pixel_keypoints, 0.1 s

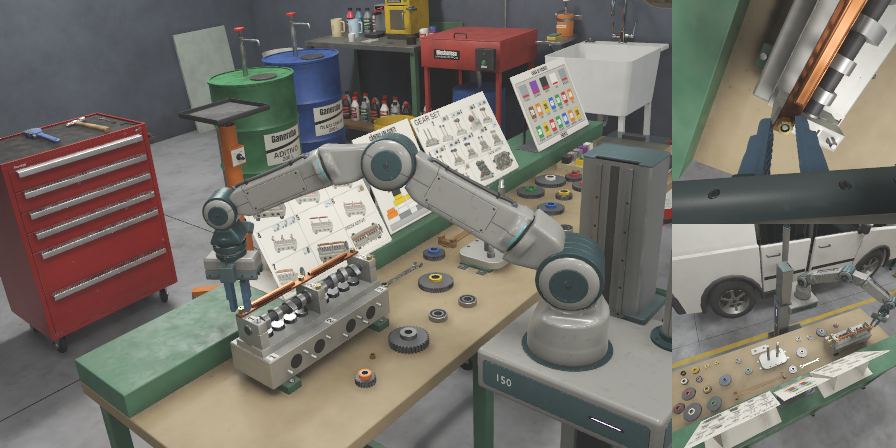R -204 173 1457, 10 91 40, 97 0 -23, 20. Base. Camera 906, -9 -91 -40

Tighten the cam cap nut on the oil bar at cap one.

R396543501396622494414616507 B500500500
